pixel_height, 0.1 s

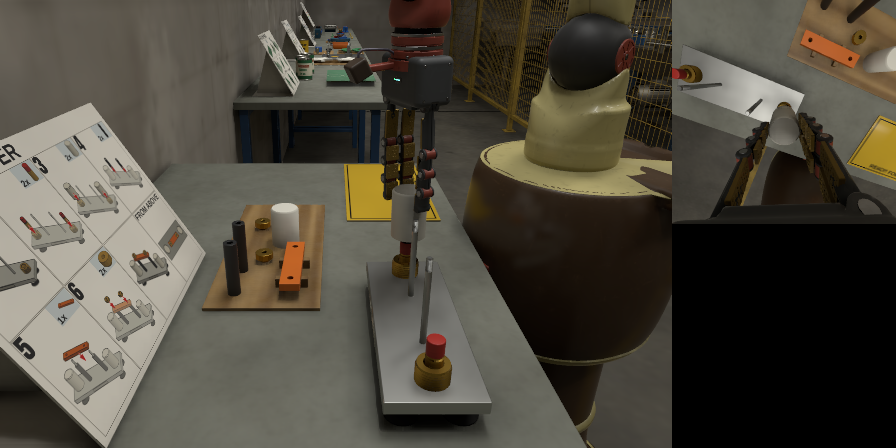R 103 239 655, 2 100 1, -41 0 91, 47. Camera 410, 0 41 91, 100 0 0

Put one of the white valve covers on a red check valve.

R410189170500500500490
